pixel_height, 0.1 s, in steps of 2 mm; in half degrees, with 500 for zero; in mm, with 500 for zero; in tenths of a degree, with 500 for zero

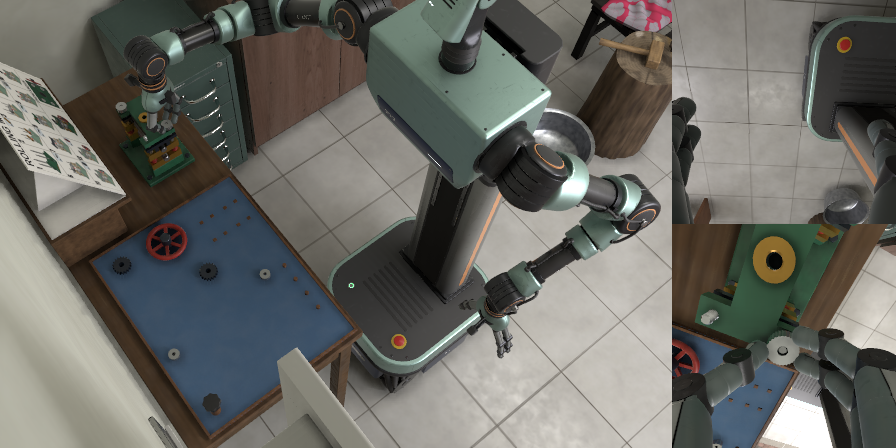R -376 1466 1031, 0 100 0, 43 0 90, 18, tips 0 -20 145, 12 14 146, -12 15 145. L 403 1732 611, 0 100 0, -62 0 79, 126, tips 0 75 145, 12 -74 147, -12 -74 147. Base. Camera 2446, 2 89 46, 100 -2 0

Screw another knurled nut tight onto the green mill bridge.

R166121490500500500505t500498499i500504500m500505500 L483327357500500500500 B500500500
